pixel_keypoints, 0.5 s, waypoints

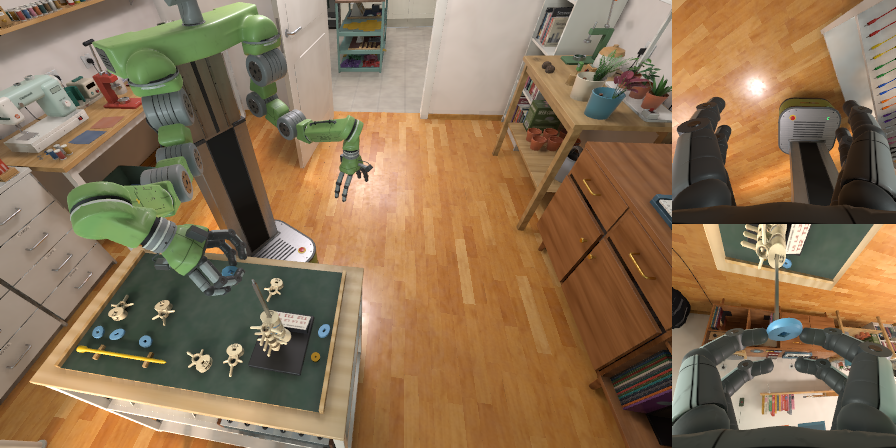R -195 94 621, 68 45 58, -10 -72 68, 30, tips 19 -23 131, 18 23 130, -18 19 130, -18 -20 129. L 64 -149 1217, 6 69 73, -63 59 -51, 126, tips 18 74 147, 18 -74 147, -18 -74 147, -18 74 147. Base. Camera 877, -6 -69 -72

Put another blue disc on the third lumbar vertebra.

R366539463423576491421556475t500502499i502496499m500501500r500500500 L514406500504458500526429500 B500500500
